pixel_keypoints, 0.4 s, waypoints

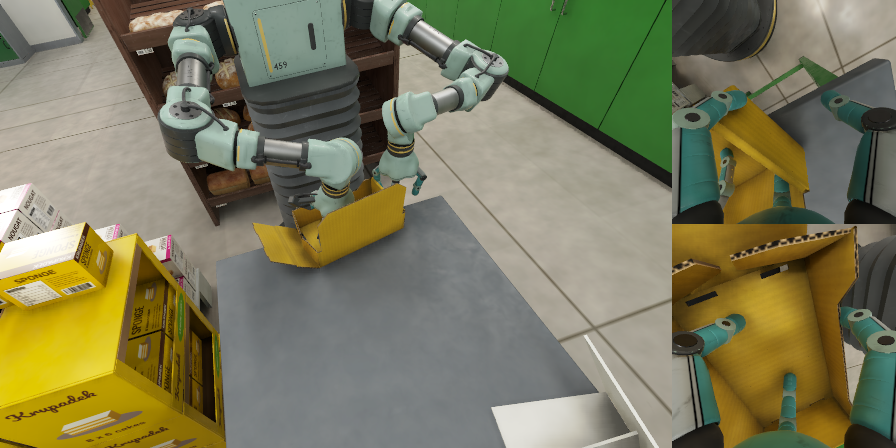R -12 1 847, -7 52 85, 35 -79 51, 104, tips 0 -54 146, 58 32 146, -46 37 146. L 157 -73 874, 7 64 77, 96 -25 12, 92, tips 0 53 147, 46 -27 147, -46 -32 147. Base. Camera 640, -10 -68 -73

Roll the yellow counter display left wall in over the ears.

R496466511484533517502478508t500496500i492498501m494493501 L565417485576455498542468501i498487499m513532493 B500500500
